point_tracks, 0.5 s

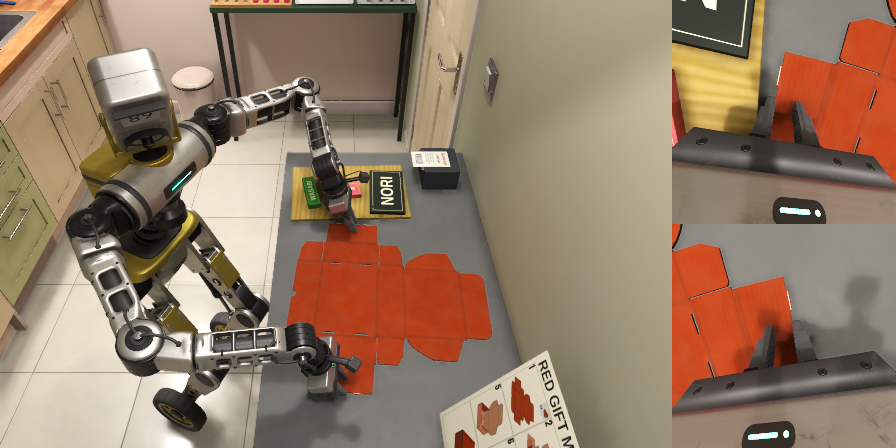R 12 352 1105, 38 61 70, -8 77 -63, 25. L 49 0 1451, 37 73 58, -7 64 -76, 25. Base. Camera 1053, 0 -70 -71
0: (318.3, 360.4, 1.021)
1: (341.2, 373.3, 1.119)
2: (339.7, 393.0, 1.091)
10: (336.6, 191.5, 1.381)
11: (351.5, 228.2, 1.434)
12: (352.2, 218.2, 1.468)
base: (0.000, 0.000, 0.000)

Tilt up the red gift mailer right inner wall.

0: (277.6, 355.2, 1.029)
1: (306.0, 372.4, 1.120)
2: (299.5, 391.2, 1.094)
10: (346.4, 194.5, 1.371)
11: (357.8, 233.7, 1.417)
12: (361.7, 224.2, 1.450)
